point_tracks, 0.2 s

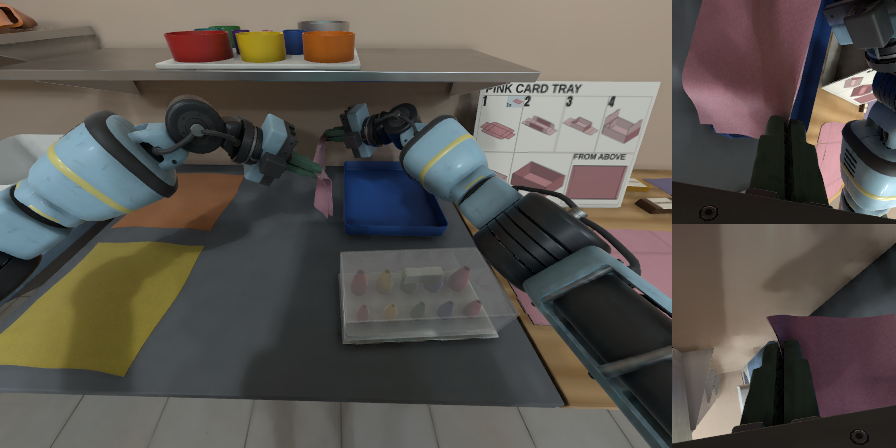R -17 -236 595, -77 -17 62, 37 67 64, 3. L -44 -109 454, 75 16 64, 60 -57 -56, 2. Base. Head 2 44. Camera 393, 0 -72 -70
0: (367.3, 130.6, 0.521)
1: (327.0, 130.3, 0.588)
2: (330.3, 138.1, 0.602)
10: (255.1, 146.5, 0.377)
11: (316.1, 165.2, 0.448)
12: (310.1, 173.0, 0.460)
base: (0.000, 0.000, 0.000)
head: (0.029, 0.770)

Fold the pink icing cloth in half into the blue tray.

0: (377.0, 129.6, 0.527)
1: (335.9, 128.9, 0.593)
2: (339.4, 137.7, 0.610)
10: (269.7, 145.6, 0.383)
11: (328.3, 163.1, 0.452)
12: (321.7, 171.6, 0.466)
